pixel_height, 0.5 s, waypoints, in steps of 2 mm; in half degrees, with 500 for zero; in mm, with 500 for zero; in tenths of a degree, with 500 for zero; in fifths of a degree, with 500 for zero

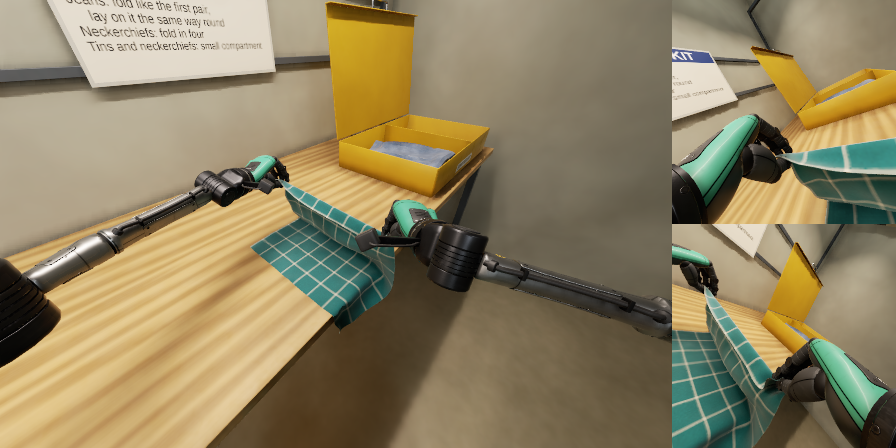R 112 319 395, -12 87 49, 8 -48 87, 0, tips 14 44 124, 25 49 125, 4 51 127, -13 47 122, -28 49 110. L -149 317 631, 33 75 57, -17 64 -75, 0, tips 15 -44 122, 21 -57 125, 4 -57 124, -13 -53 122, -28 -54 109. Base. Head 0 28. Camera 1292, 0 59 80, 100 0 0

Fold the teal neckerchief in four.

R377253473504501499500t503520491i494487494m501490495r500500500l500500500 L273195473500502502501t502491496i499509497m500502499 B500500500
